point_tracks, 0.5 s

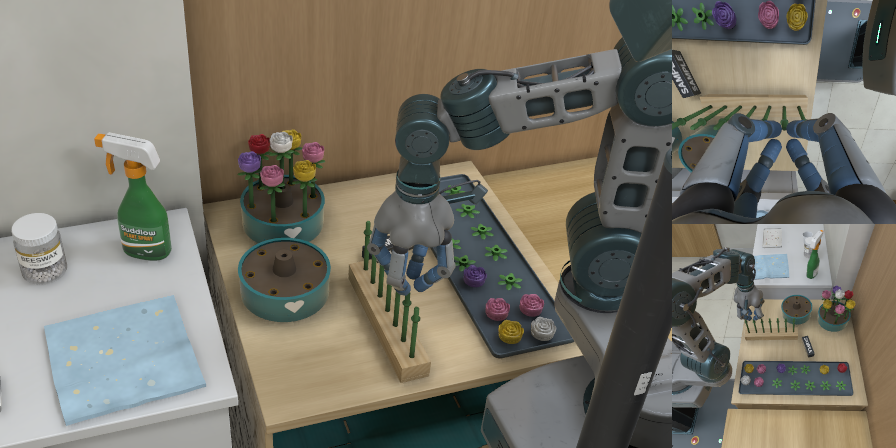R 108 79 1319, -2 78 63, -44 56 -70, 16, tips 0 -18 156, 18 0 156, 0 18 156, -18 0 156. Base. Camera 1059, 2 -78 -63
0: (413.8, 213.1, 1.243)
1: (412.5, 269.4, 1.332)
2: (403.1, 284.1, 1.306)
3: (0.000, -0.018, 0.156)
4: (0.018, 0.000, 0.156)
5: (0.000, 0.018, 0.156)
6: (-0.018, 0.000, 0.156)
base: (0.000, 0.000, 0.000)

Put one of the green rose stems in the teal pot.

0: (413.5, 219.4, 1.249)
1: (412.5, 274.5, 1.338)
2: (402.4, 290.4, 1.311)
3: (0.000, -0.019, 0.158)
4: (0.019, 0.000, 0.157)
5: (0.000, 0.019, 0.158)
6: (-0.019, 0.000, 0.157)
